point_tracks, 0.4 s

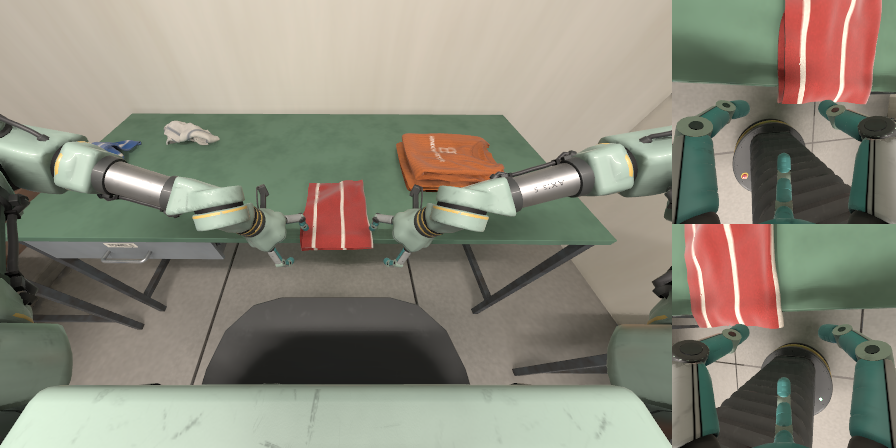R 136 42 577, -27 29 92, 77 64 3, 88, tips 0 -52 146, 44 26 147, -45 26 147. L -121 42 577, 28 29 92, 77 -64 -3, 87, tips 0 52 147, 45 -26 147, -44 -26 147. Base. Head 0 52. Camera 1362, 0 -61 -79
0: (416.1, 226.7, 0.467)
1: (372.0, 226.1, 0.575)
2: (403.9, 252.7, 0.578)
3: (0.000, -0.052, 0.146)
4: (0.044, 0.026, 0.147)
5: (-0.045, 0.026, 0.147)
10: (260.8, 226.4, 0.467)
11: (303.8, 226.0, 0.576)
12: (272.1, 252.3, 0.579)
13: (0.000, 0.052, 0.147)
14: (0.045, -0.026, 0.147)
15: (-0.044, -0.026, 0.147)
base: (0.000, 0.000, 0.000)
head: (0.000, 0.909)

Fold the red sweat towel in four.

0: (419.3, 227.7, 0.479)
1: (371.2, 231.6, 0.577)
2: (406.3, 247.5, 0.598)
4: (0.045, 0.026, 0.147)
10: (254.7, 227.4, 0.479)
11: (302.1, 231.3, 0.577)
12: (267.2, 247.1, 0.598)
15: (-0.045, -0.026, 0.147)
head: (-0.003, 0.908)
